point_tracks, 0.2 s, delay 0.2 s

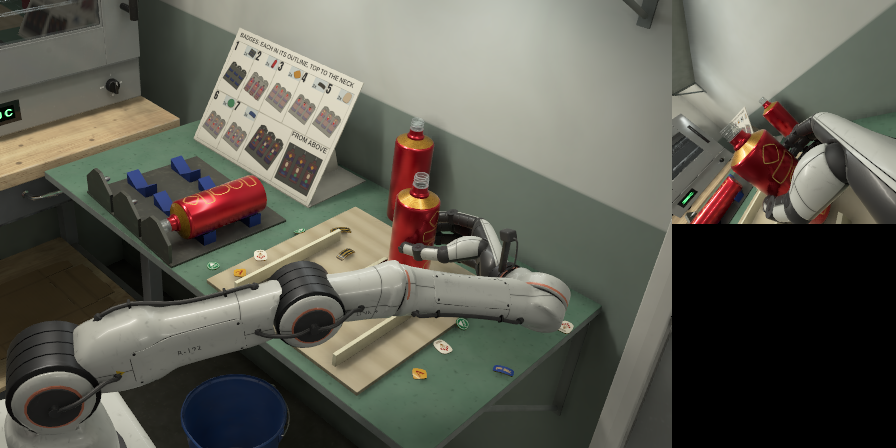R 158 21 1502, -90 -11 42, 42 -47 78, 80, tips 21 15 176, 30 116 178, 6 116 178, -17 114 172, -39 114 155. Base. Camera 949, 7 -83 -55
0: (479.8, 241.3, 1.451)
1: (408.9, 246.8, 1.463)
2: (426.7, 221.7, 1.541)
3: (0.021, 0.015, 0.176)
4: (0.030, 0.116, 0.178)
5: (0.006, 0.116, 0.178)
6: (-0.017, 0.114, 0.172)
7: (-0.039, 0.114, 0.155)
base: (0.000, 0.000, 0.000)

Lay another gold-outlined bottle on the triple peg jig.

0: (479.7, 236.3, 1.446)
1: (410.2, 239.5, 1.465)
2: (424.9, 219.0, 1.528)
3: (0.023, 0.048, 0.172)
4: (0.030, 0.098, 0.176)
5: (0.006, 0.105, 0.176)
6: (-0.017, 0.109, 0.173)
7: (-0.039, 0.112, 0.155)
